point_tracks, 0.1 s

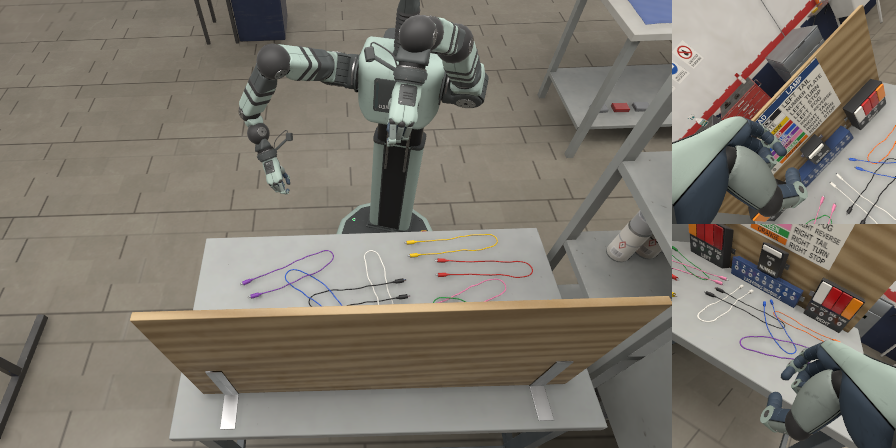R -156 -119 1444, 45 53 72, -1 81 -59, 10, tips 14 24 91, 15 55 92, 5 37 63, -9 34 56. L 112 -179 909, -13 57 81, 7 -81 58, 10, tips 15 -24 91, 15 -55 92, 5 -36 62, -9 -34 56. Base. Camera 1247, -3 -59 -81
0: (267.5, 164.5, 1.358)
1: (288.2, 183.8, 1.453)
2: (287.5, 190.6, 1.436)
3: (0.014, 0.024, 0.091)
4: (0.015, 0.055, 0.092)
5: (0.005, 0.037, 0.063)
6: (-0.009, 0.034, 0.056)
10: (403.7, 89.8, 0.812)
11: (388.7, 132.1, 0.918)
12: (388.7, 141.9, 0.900)
13: (0.015, -0.024, 0.091)
14: (0.015, -0.055, 0.092)
15: (0.005, -0.036, 0.062)
16: (-0.009, -0.034, 0.056)
base: (0.000, 0.000, 0.000)

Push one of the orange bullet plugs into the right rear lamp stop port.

0: (267.6, 164.5, 1.358)
1: (288.3, 183.7, 1.453)
2: (287.6, 190.6, 1.436)
3: (0.014, 0.023, 0.090)
5: (0.005, 0.036, 0.063)
10: (403.9, 89.5, 0.812)
11: (388.8, 131.9, 0.918)
12: (388.9, 141.7, 0.900)
13: (0.014, -0.023, 0.090)
14: (0.015, -0.055, 0.091)
15: (0.005, -0.036, 0.063)
base: (0.046, -0.045, -0.037)
